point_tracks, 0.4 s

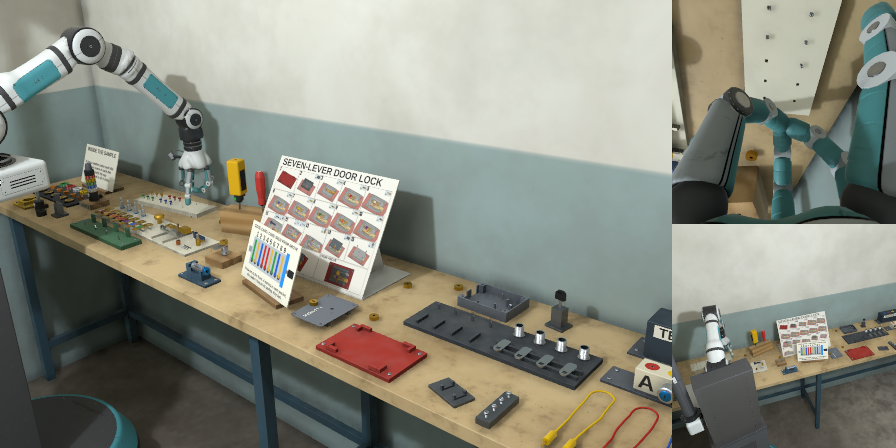R -458 -105 2288, 5 93 36, 99 -10 10, 0, tips 0 -6 131, 95 -31 143, 5 6 132, -6 5 132, -91 -29 144. Base. Camera 750, -5 -94 -35
0: (193.4, 156.9, 2.245)
1: (195.0, 191.8, 2.287)
2: (201.1, 191.3, 2.289)
3: (0.000, -0.006, 0.131)
4: (0.095, -0.031, 0.143)
5: (0.005, 0.006, 0.132)
6: (-0.006, 0.005, 0.132)
7: (-0.091, -0.029, 0.144)
base: (0.000, 0.000, 0.000)

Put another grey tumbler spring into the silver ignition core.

0: (190.3, 149.9, 2.144)
1: (193.0, 186.5, 2.187)
2: (199.3, 185.5, 2.191)
3: (0.000, 0.006, 0.120)
4: (0.091, -0.030, 0.145)
5: (-0.004, -0.005, 0.121)
6: (0.003, -0.005, 0.122)
7: (-0.089, -0.029, 0.145)
